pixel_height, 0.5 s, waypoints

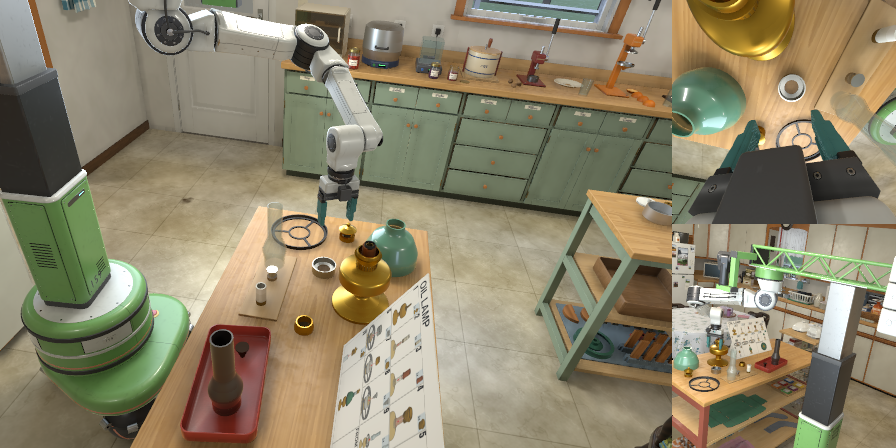R 59 655 997, 0 100 0, -92 0 -39, 74. Base. Camera 840, 5 56 83, 100 -9 0

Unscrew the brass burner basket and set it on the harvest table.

R361224235500565500500 B501500500
